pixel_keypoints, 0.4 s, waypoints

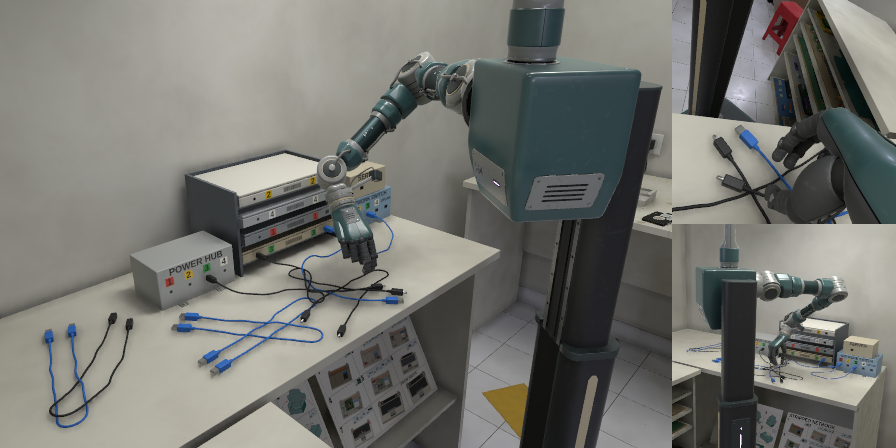R 67 90 1242, 16 89 42, 31 36 -88, 24, tips 15 27 124, 23 66 125, 6 67 125, -10 40 66, -22 39 60. Base. Camera 639, -1 -92 -38

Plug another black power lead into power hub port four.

R518491506521554508529568504t500500500i500499500m500501500r500500500l501500500 B500500500
